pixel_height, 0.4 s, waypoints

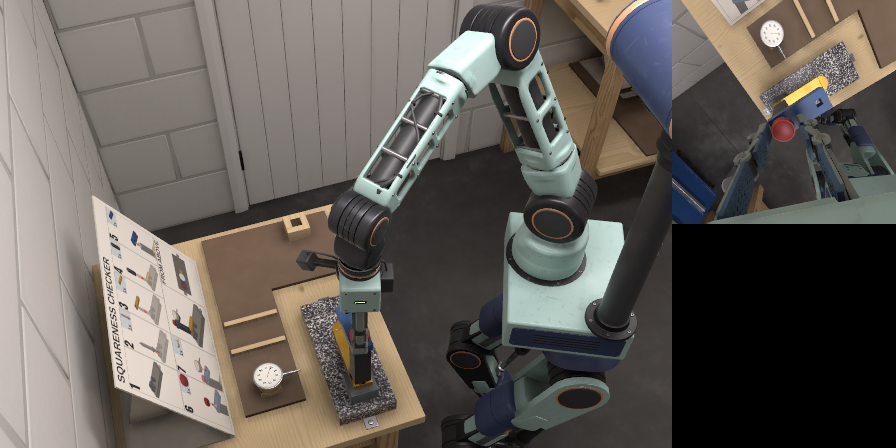R 5 1071 700, -1 100 2, -1 -2 100, 43. Base. Camera 1295, -2 75 66, 100 3 0

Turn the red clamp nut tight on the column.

R358330223500397499500 B500500500
